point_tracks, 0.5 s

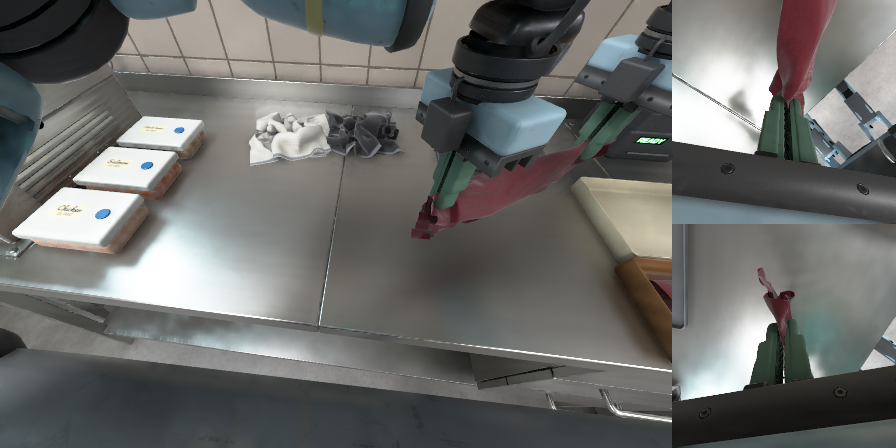R 360 -110 353, 2 64 77, 38 71 -60, 4. L 130 -35 296, 2 65 76, 36 70 -61, 3. Base. Head 6 53. Camera 393, 0 -61 -79
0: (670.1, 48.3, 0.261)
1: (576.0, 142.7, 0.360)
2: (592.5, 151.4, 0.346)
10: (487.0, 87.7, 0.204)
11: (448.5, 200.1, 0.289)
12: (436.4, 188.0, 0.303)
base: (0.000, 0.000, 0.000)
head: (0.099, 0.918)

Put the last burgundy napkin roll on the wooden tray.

0: (671.8, 48.9, 0.261)
1: (578.5, 143.8, 0.360)
2: (592.2, 151.0, 0.348)
10: (489.5, 87.9, 0.204)
11: (449.1, 199.4, 0.289)
12: (438.6, 189.0, 0.302)
base: (0.011, -0.060, -0.140)
head: (0.096, 0.918)
